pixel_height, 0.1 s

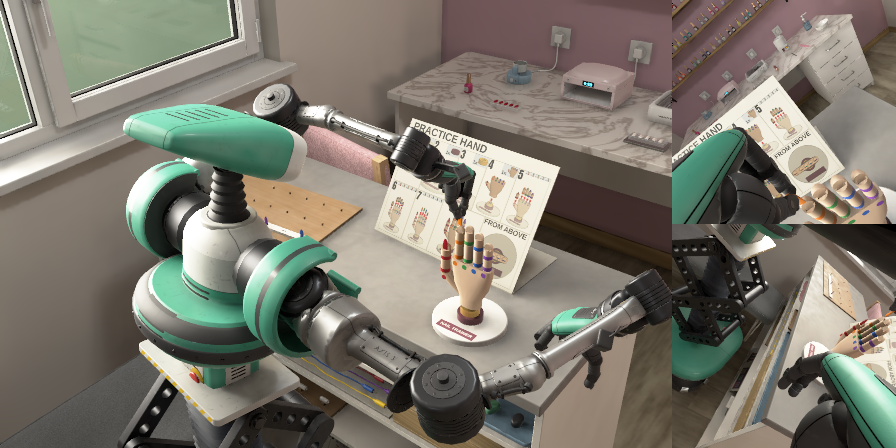R 337 862 913, 1 100 1, -70 0 71, 65, tips 15 7 124, 24 87 126, 7 87 125, -10 41 66, -21 39 60. L 211 770 1277, 11 99 7, -72 13 -68, 0, tips 15 -39 124, 17 -51 125, 7 -45 63, -10 -43 56, -22 -41 51. Base. Camera 1037, -3 52 85, 100 5 0

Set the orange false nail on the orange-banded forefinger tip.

R566368175500500500501t500500500i500500500m500500500l500501499 L459213260500500500501t502490497i501507498m500500500r500500499l500500500 B500500500
